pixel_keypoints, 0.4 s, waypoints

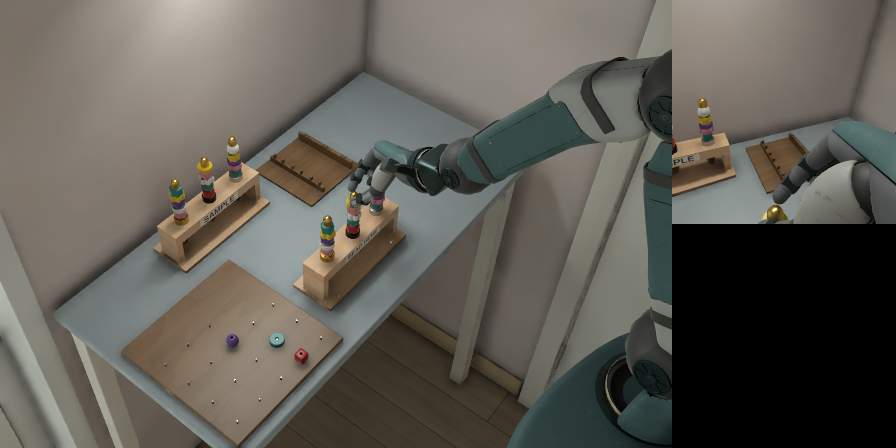R 30 -49 1289, -60 57 56, -8 -74 67, 8, tips 15 30 124, 15 64 126, 6 43 70. Base. Camera 1090, 2 -67 -74

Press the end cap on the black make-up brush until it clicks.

R563363488520454490517430492t500500500i500500500m500500503 B500500500
